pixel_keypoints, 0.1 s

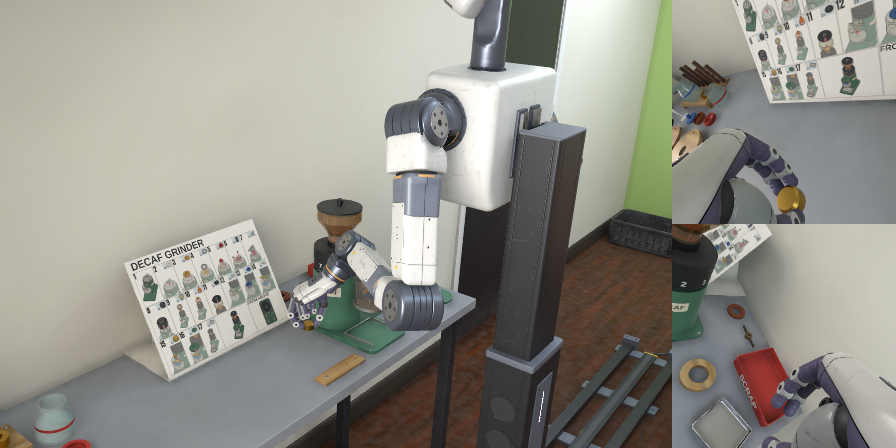R 237 -84 2127, -3 93 36, -100 -5 7, 26, tips 15 26 124, 24 67 125, 7 67 125, -10 40 66, -21 39 60. L -66 237 1694, -3 93 35, 99 -2 12, 19, tips 15 -29 124, 24 -63 125, 6 -64 125, -10 -41 57, -22 -41 51. Base. Camera 961, 3 -93 -36

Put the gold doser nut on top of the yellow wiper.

R579400500585458500567457500t500500500m500500500r500500500l500500499 L489548521493614519484614522t502484495i498508497m500507497r499499500l500500500 B500500500
